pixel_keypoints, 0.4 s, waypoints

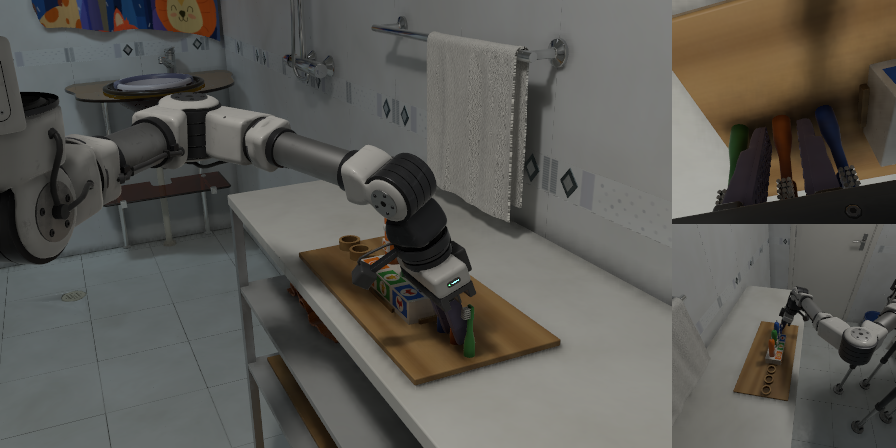R 159 138 938, 36 81 45, -37 -32 87, 22. Camera 507, -4 -93 -36

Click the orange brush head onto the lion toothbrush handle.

R591548500624661507613647493
